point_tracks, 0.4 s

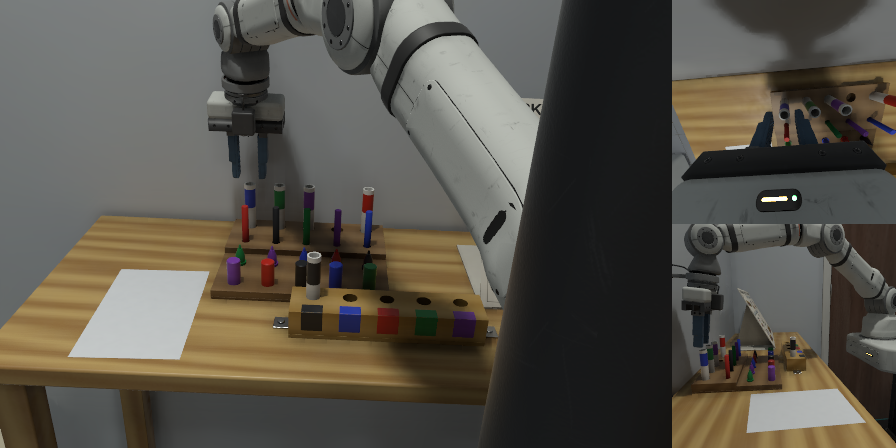R -138 -87 964, -4 85 53, 100 4 0, 30. Base. Camera 463, 4 -90 -43
0: (245.4, 96.4, 0.900)
1: (232.8, 167.8, 0.964)
2: (264.2, 169.1, 0.964)
base: (0.000, 0.000, 0.000)

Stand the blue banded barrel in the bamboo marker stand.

0: (246.1, 120.3, 0.915)
1: (233.6, 189.1, 0.979)
2: (264.6, 190.4, 0.979)
